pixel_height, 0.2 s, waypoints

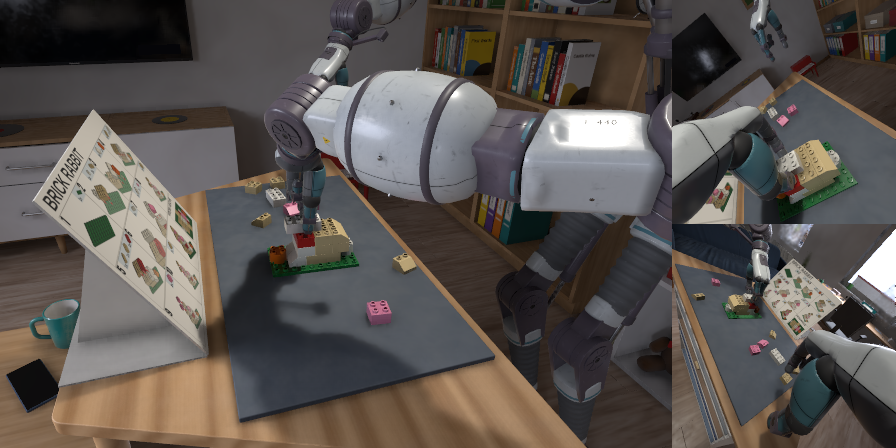R -18 289 1143, 0 100 0, -64 0 -77, 48, tips 21 11 153, 21 105 154, 9 54 92. L -53 372 733, -1 100 3, 26 3 -97, 13, tips 22 -35 153, 24 -80 155, 9 -56 79. Camera 471, 0 47 88, 100 -1 0

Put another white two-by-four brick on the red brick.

R327114181500500500501t501498500i500499500m500500500 L304220090500499500487t504471491i504529489m500500500
